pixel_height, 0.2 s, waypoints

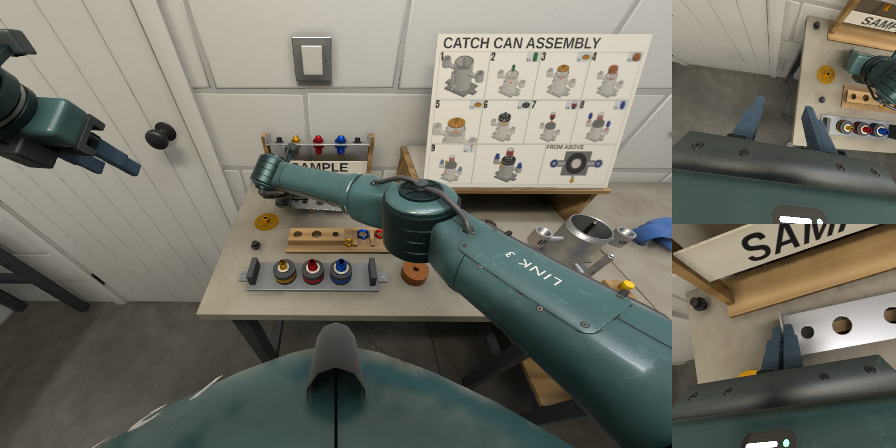R -117 438 531, 4 79 61, 100 0 -7, 2. L -347 212 332, 4 87 49, 100 1 -10, 50. Base. Head 0 46. Camera 474, 0 72 70, 100 0 0

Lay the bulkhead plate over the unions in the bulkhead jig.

R291191063500499500498 L111165263 B500500500 E499500
